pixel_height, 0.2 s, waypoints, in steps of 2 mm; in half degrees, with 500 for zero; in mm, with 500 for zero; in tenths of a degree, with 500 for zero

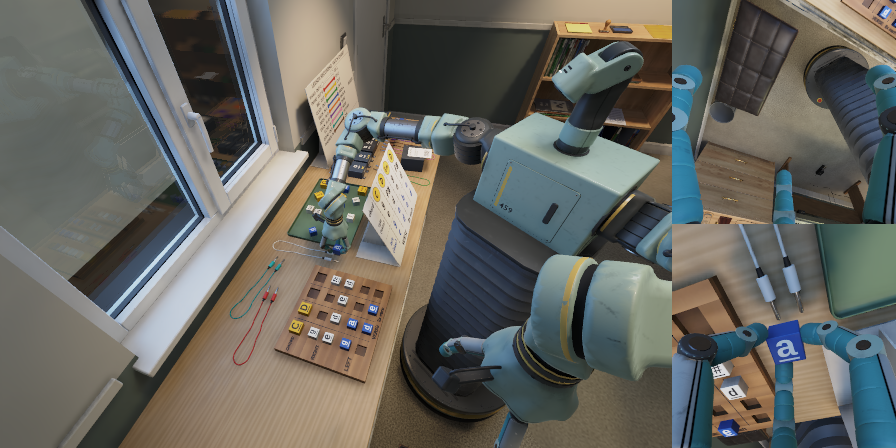R -50 938 757, 0 100 0, 93 0 38, 32, tips 0 -25 146, 21 12 146, -20 12 147. L 182 468 116, 0 100 0, -59 0 81, 142, tips 0 82 147, 71 -41 147, -71 -41 147. Base. Camera 1820, -4 73 68, 100 6 0

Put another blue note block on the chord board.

R345262441500497500485t500505498i494495497m506496497 L496399676500500500500 B500500500
